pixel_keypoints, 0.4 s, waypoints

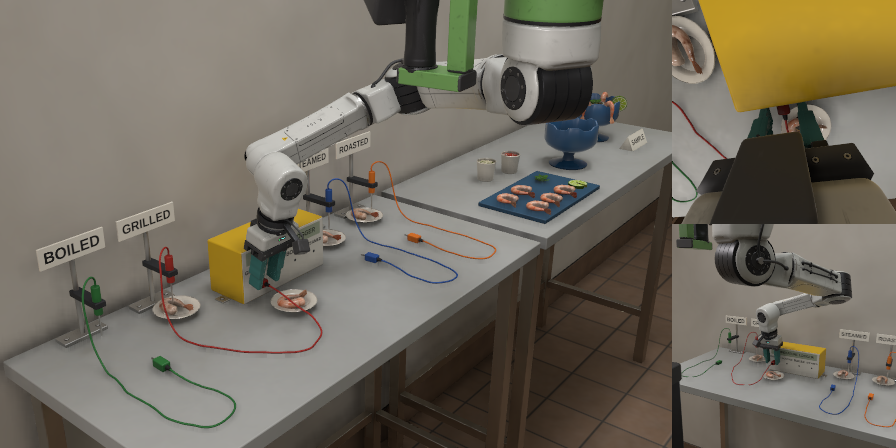R -139 104 1545, -18 82 54, 65 -31 70, 38. Base. Camera 759, -1 -92 -39

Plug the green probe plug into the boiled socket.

R424494457404580458427565459 B500500500
